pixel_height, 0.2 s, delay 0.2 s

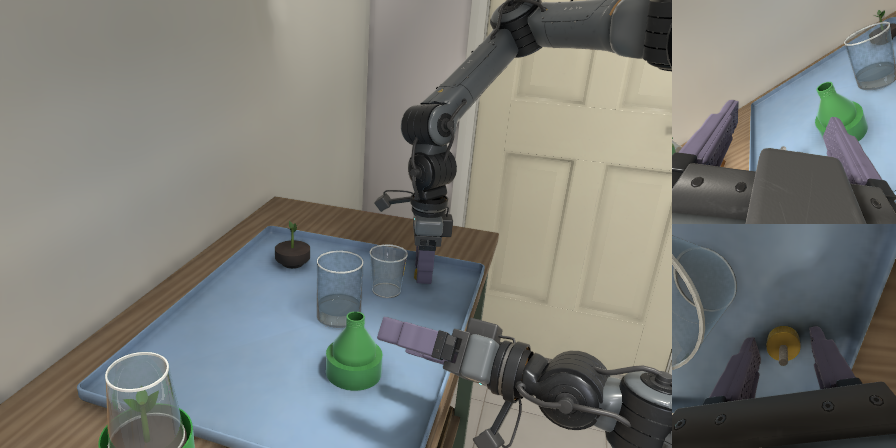R 182 565 1051, 0 100 0, 8 0 100, 54. L 95 450 650, -85 6 53, 44 64 63, 94. Base. Camera 590, 1 41 91, 100 -2 0

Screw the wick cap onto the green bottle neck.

R422271019500500500496 L403337140500500500500 B500500500
